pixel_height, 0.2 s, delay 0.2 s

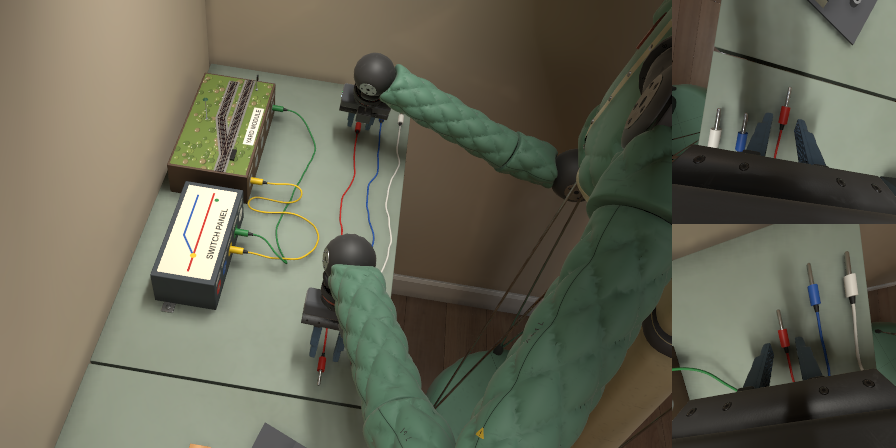R 153 1138 1257, -4 95 32, 99 8 -11, 32. L 77 1137 642, -12 95 -29, -99 -8 13, 32. Camera 1174, 7 77 64, 100 -8 0

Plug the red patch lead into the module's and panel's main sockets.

R357126015500500500500 L322359016
